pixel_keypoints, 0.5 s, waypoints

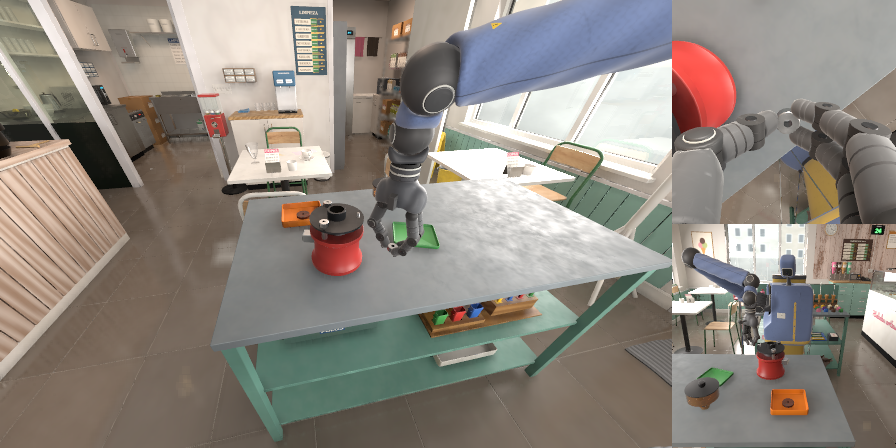R 140 48 562, 1 82 57, 81 33 -49, 11, tips 0 -17 176, 15 16 178, -15 17 178. Camera 1335, 0 -82 -57

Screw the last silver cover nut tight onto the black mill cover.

R551405465541478450548477484t500514494i500488495m500490496
